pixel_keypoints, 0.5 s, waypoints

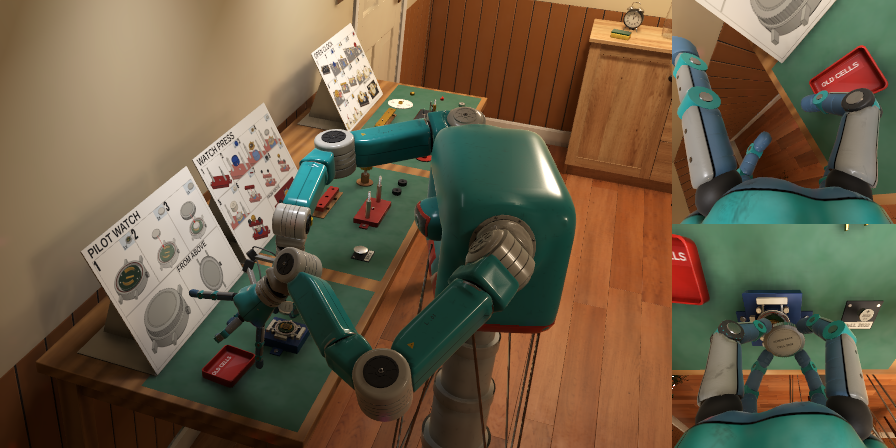R -105 179 1744, -7 86 50, 90 -16 40, 41, tips 0 -27 124, 27 0 123, 0 28 123, -27 0 123. L -220 210 1552, -70 60 38, 24 -30 92, 48, tips 0 32 114, 95 0 110, 0 -30 113, -95 0 110. Base. Camera 1108, 5 -87 -50

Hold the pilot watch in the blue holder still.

R470506565450572564469570561t500506498i493500498m500493498r506500498 L443577560429635559420653573t500490497i501500499m500509498r499500499
